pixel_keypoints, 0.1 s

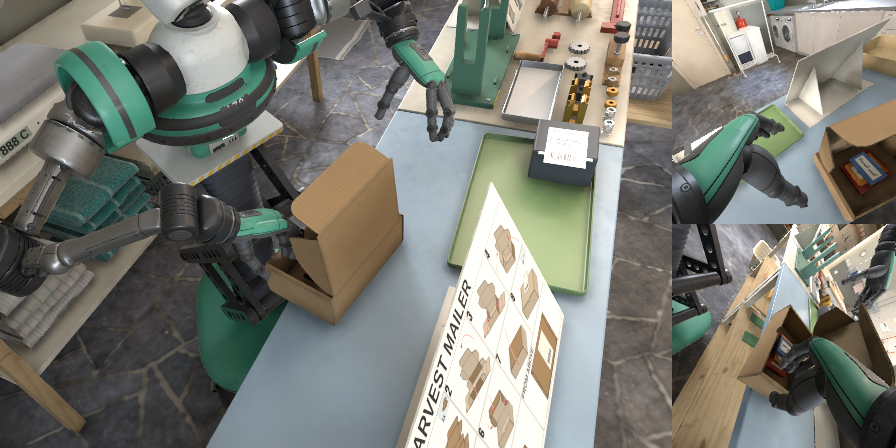R -102 63 900, 31 75 58, 61 -62 49, 39, tips 15 20 125, 21 73 126, 4 74 125, -13 74 122, -27 77 109. L 126 -175 930, -18 88 44, -79 -39 47, 96, tips 15 12 123, 21 -102 125, 4 -106 125, -13 -107 122, -28 -104 102. Base. Camera 784, -9 -68 -73

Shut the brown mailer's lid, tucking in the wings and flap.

R417491517435584518454556513t500506500i500495500m500495500r500494500l500495500 L588245500544336499599365501t500501500i500496499m500500500l500500500 B500500500
